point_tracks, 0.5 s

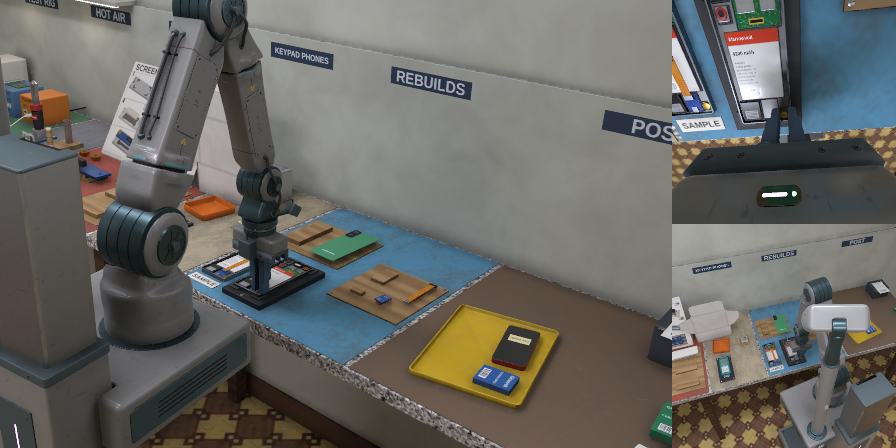R -152 124 1532, -3 92 40, 76 28 -58, 11. Base. Camera 771, 3 -91 -40
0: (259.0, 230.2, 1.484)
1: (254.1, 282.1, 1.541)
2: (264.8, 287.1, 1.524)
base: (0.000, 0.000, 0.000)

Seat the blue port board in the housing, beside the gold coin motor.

0: (262.0, 222.4, 1.478)
1: (252.3, 272.7, 1.543)
2: (272.6, 282.0, 1.509)
